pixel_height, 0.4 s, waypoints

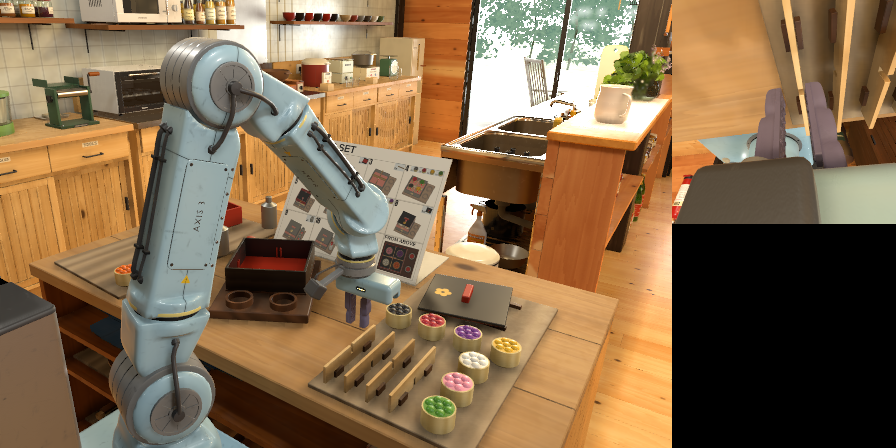R 39 483 818, 0 100 0, 83 0 -55, 16. Base. Camera 563, 1 36 93, 100 -2 0

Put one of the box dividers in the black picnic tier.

R356340034500501500500
